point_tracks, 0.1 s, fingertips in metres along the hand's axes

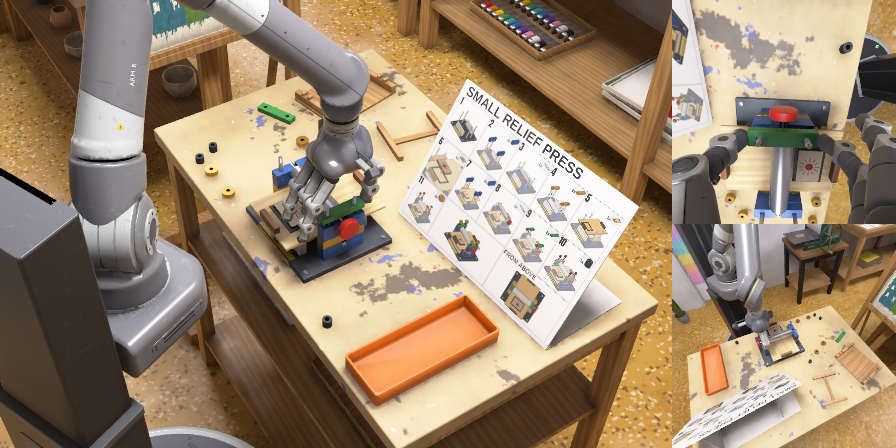R 8 -36 1691, -1 72 70, -85 37 -38, 85, tips 0 -56 176, 30 95 176, 0 52 178, -30 94 177. Base. Camera 1305, 0 -71 -71
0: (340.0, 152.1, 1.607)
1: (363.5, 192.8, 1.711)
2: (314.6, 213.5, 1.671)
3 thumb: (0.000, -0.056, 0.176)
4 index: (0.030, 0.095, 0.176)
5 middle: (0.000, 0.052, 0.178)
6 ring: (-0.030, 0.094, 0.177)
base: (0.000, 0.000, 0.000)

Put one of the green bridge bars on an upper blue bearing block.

0: (340.0, 154.7, 1.611)
1: (360.1, 196.6, 1.712)
2: (318.2, 214.4, 1.678)
3 thumb: (0.000, -0.046, 0.175)
5 middle: (0.000, 0.037, 0.177)
6 ring: (-0.030, 0.095, 0.176)
base: (0.000, 0.000, -0.001)
